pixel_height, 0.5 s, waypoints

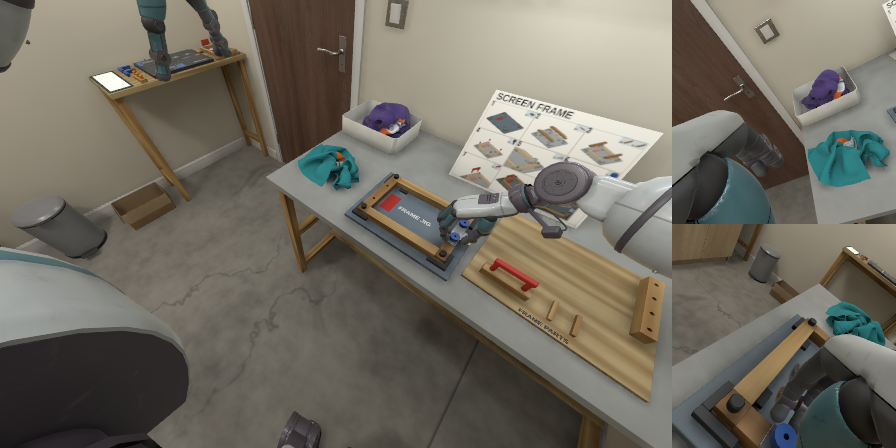R 335 533 380, 0 100 0, -87 0 48, 27, tips 21 34 154, 34 81 154, 9 82 155. L -270 155 527, 0 100 0, -46 0 -89, 119, tips 21 13 152, 30 -130 154, 6 -130 154. Base. Camera 601, 0 78 62, 100 0 0

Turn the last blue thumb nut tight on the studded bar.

R456234067500390500501t500500500i500501500 L193057445500500500500 B500500500
